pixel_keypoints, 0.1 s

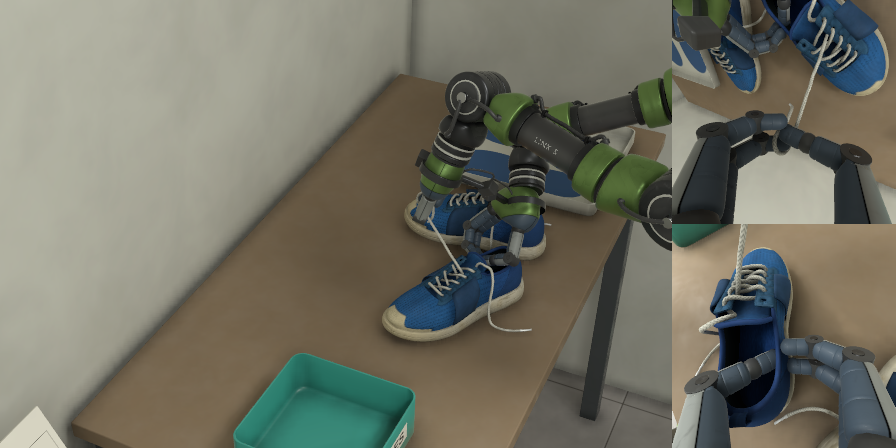R 235 65 1874, -57 80 17, -49 -50 71, 1, tips 0 -10 128, 12 6 129, -12 9 130. L 146 -32 1771, -12 42 90, -44 79 -43, 0, tips 0 3 129, 12 -5 131, -12 0 129. Base. Camera 1213, -1 -81 -59

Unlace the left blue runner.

R682475502642565503637557501t500516489i500490494m500488493 L594419515578480513585462514t500484486i500515490m500510493 B500500500
